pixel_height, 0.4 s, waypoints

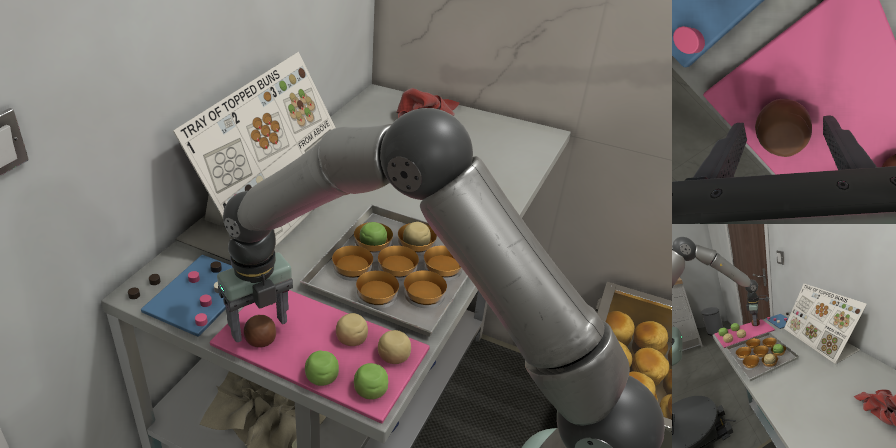R -128 823 838, 0 100 0, 86 0 51, 73. Base. Camera 863, 0 59 81, 100 0 0

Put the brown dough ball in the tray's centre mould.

R258323040500500500469
